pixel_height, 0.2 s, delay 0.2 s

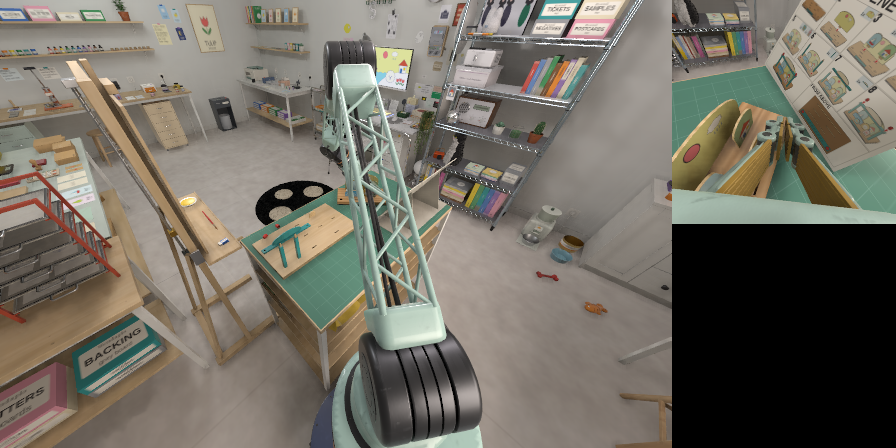R 214 665 1017, 69 72 6, 17 -8 -98, 3. Camera 770, 0 67 74, 100 0 0

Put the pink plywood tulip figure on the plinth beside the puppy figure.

R377189091509521499497
